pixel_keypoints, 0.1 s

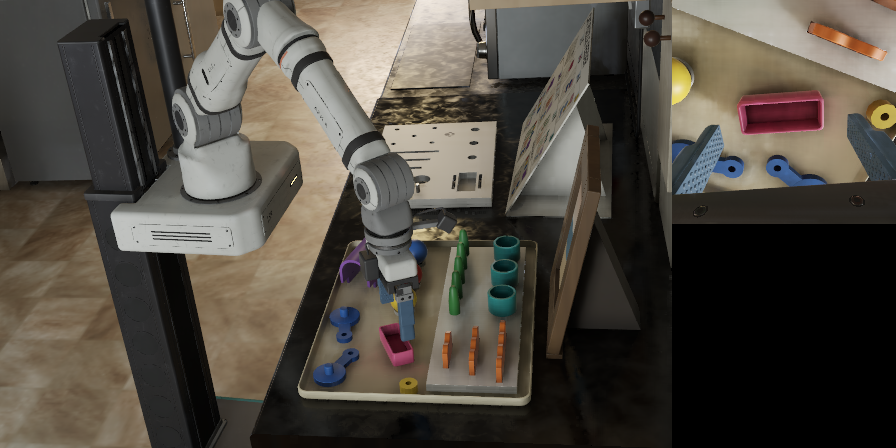R 92 135 1537, 11 87 49, 24 45 -86, 96. Base. Camera 939, -11 -87 -48

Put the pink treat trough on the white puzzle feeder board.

R553540504549611503572671504
